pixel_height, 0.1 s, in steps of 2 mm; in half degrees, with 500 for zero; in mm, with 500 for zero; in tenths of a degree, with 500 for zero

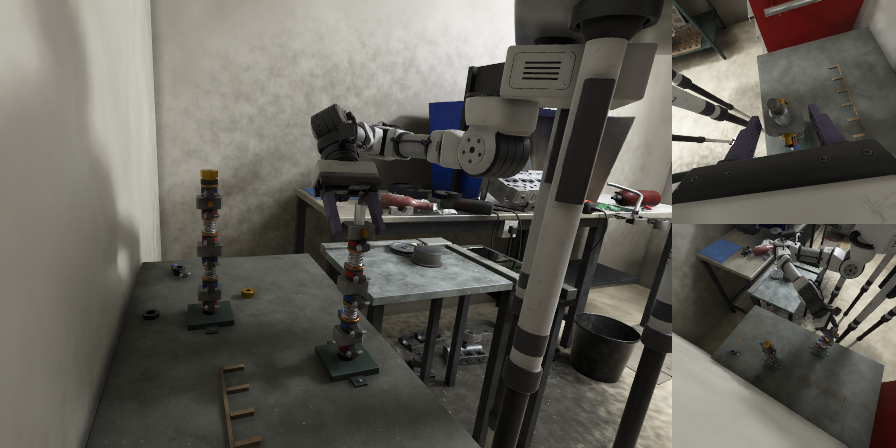R 48 152 584, 26 71 -66, -93 0 -37, 66. Base. Camera 1167, 2 25 97, 100 -8 0

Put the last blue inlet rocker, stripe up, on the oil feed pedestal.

R354215515 B500500500
